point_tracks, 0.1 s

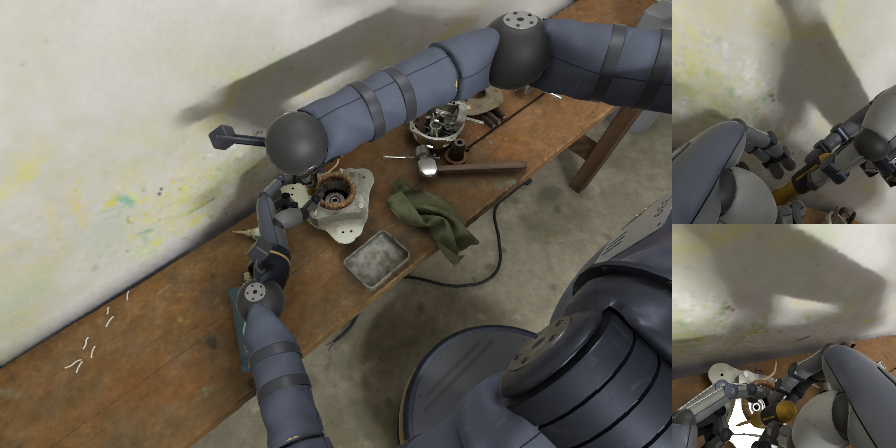R -44 -86 752, 1 51 86, 14 -85 50, 14, tips 12 29 124, 24 57 125, 6 60 125, -10 43 56, -22 42 51. L -47 -66 789, 71 -57 41, 70 61 -37, 29, tips 15 -24 124, 24 -69 126, 6 -69 125, -10 -41 66, -22 -39 59. Base. Camera 783, -3 -53 -85
0: (303.4, 120.0, 0.648)
1: (306.6, 179.1, 0.743)
2: (310.1, 162.8, 0.760)
3: (0.012, 0.029, 0.124)
4: (0.024, 0.057, 0.125)
5: (0.006, 0.060, 0.125)
6: (-0.010, 0.043, 0.056)
7: (-0.022, 0.042, 0.051)
10: (253.6, 224.6, 0.740)
11: (317.6, 193.4, 0.780)
12: (298.4, 176.9, 0.798)
13: (0.015, -0.024, 0.124)
14: (0.024, -0.069, 0.126)
15: (0.006, -0.069, 0.125)
16: (-0.010, -0.041, 0.066)
17: (-0.022, -0.039, 0.059)
base: (0.000, 0.000, 0.000)

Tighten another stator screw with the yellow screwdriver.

0: (304.7, 117.9, 0.651)
1: (308.4, 174.1, 0.749)
2: (310.9, 164.4, 0.759)
3: (0.018, 0.039, 0.122)
4: (0.023, 0.054, 0.124)
5: (0.006, 0.053, 0.122)
6: (-0.011, 0.043, 0.056)
7: (-0.021, 0.041, 0.051)
10: (254.0, 224.2, 0.741)
11: (318.0, 193.2, 0.781)
12: (298.7, 176.7, 0.799)
13: (0.015, -0.025, 0.124)
14: (0.024, -0.069, 0.125)
16: (-0.010, -0.041, 0.065)
17: (-0.021, -0.039, 0.059)
